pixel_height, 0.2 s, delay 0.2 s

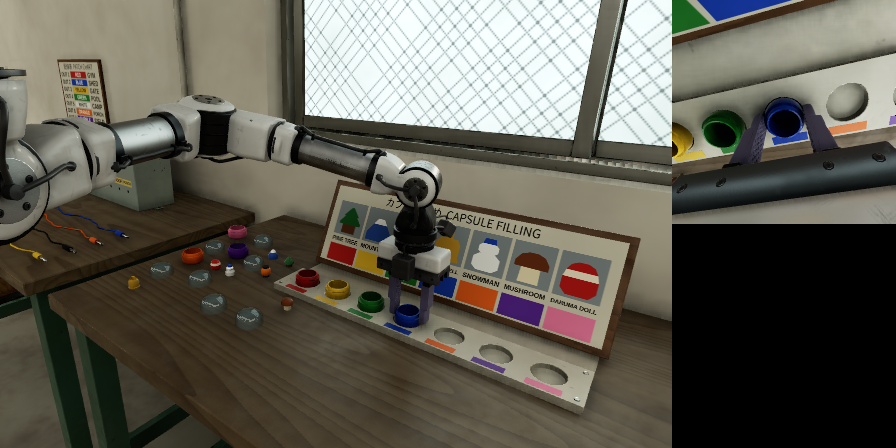R 133 385 661, 1 100 1, 80 0 -60, 45. Base. Camera 416, 1 33 94, 100 -2 0

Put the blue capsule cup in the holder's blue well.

R408310029500500500517 B500500500
